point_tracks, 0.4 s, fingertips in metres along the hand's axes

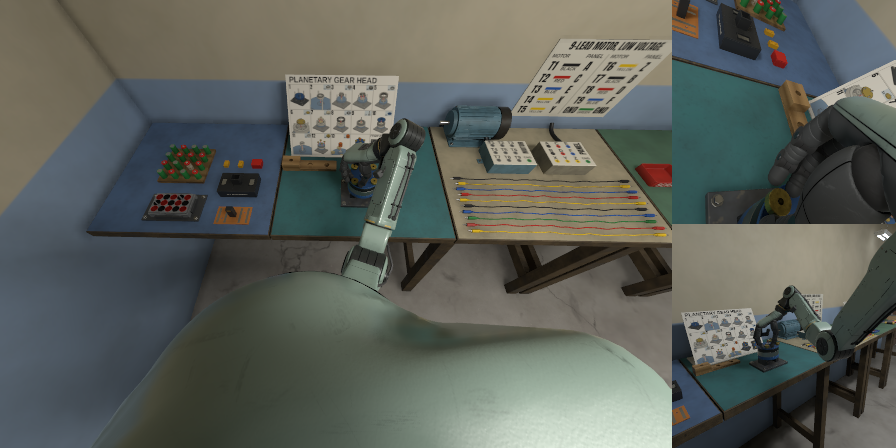R 65 -151 842, 0 51 86, -80 -52 30, 28, tips 20 33 149, 31 79 150, 8 80 150, -13 48 80. Base. Camera 1652, 0 -51 -86
0: (356.9, 152.1, 0.738)
1: (359.9, 182.0, 0.834)
2: (348.4, 175.4, 0.849)
3 thumb: (0.020, 0.033, 0.149)
4 index: (0.031, 0.079, 0.150)
5 middle: (0.008, 0.080, 0.150)
6 ring: (-0.013, 0.048, 0.080)
base: (0.000, 0.000, 0.000)

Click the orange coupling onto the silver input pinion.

0: (362.2, 139.3, 0.719)
1: (365.4, 172.2, 0.813)
2: (352.1, 164.1, 0.831)
3 thumb: (0.020, 0.029, 0.149)
4 index: (0.031, 0.083, 0.150)
5 middle: (0.008, 0.084, 0.150)
base: (0.000, 0.000, 0.001)
